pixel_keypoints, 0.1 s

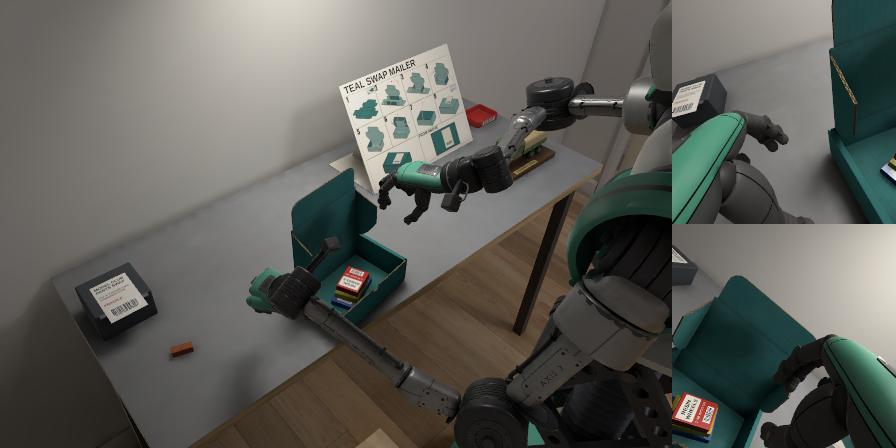R 119 -29 1082, -28 60 75, -78 -60 19, 39, tips 15 17 125, 24 71 126, 7 71 125, -10 40 66, -21 39 59. L -90 148 1040, 21 52 83, 77 43 -47, 80, tips 15 1 124, 24 -94 125, 7 -94 125, -10 -40 66, -21 -39 60. Base. Camera 919, 0 -76 -65

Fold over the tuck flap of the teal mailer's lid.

R566390487550463492529438488t500502499i500497500m500497500r500500500l500500500 L448567531489616533452585528t500500500i500499500m500499500r500500500l501500500 B500500500
